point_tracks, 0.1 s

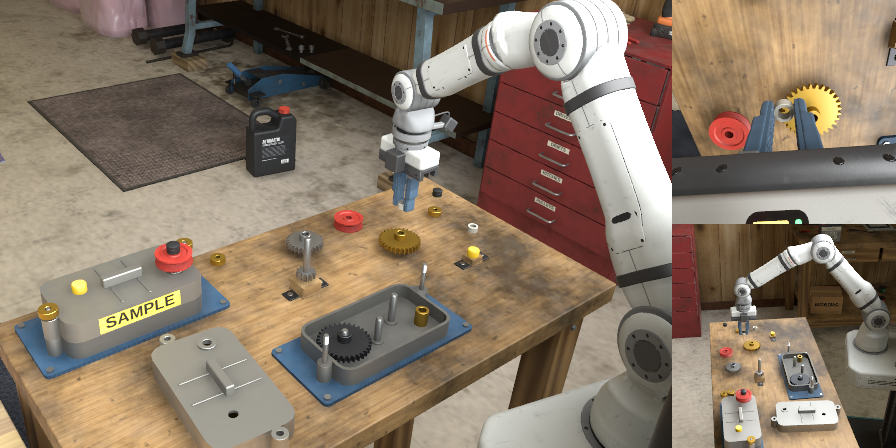R 128 -42 1391, -5 85 52, 62 43 -65, 19. Base. Camera 746, 6 -86 -51
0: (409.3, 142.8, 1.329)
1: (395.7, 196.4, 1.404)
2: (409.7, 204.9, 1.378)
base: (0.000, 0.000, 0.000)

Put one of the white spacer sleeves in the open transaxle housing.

0: (408.1, 149.9, 1.275)
1: (395.2, 206.0, 1.347)
2: (407.5, 213.6, 1.326)
